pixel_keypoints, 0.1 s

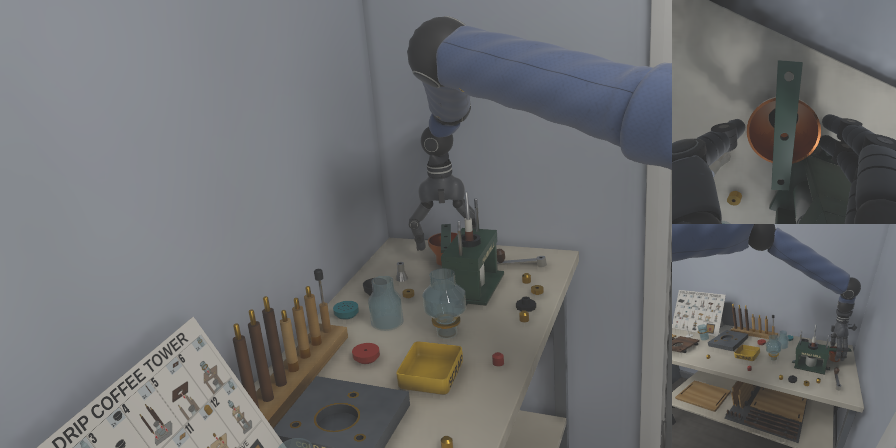R 275 43 1896, 14 92 38, 98 -8 -17, 102, tips 0 -63 177, 15 61 178, -15 61 178. Base. Camera 1620, -13 -92 -37

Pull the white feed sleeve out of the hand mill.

R604455499582525499634518499t500499500i500500500m500501500
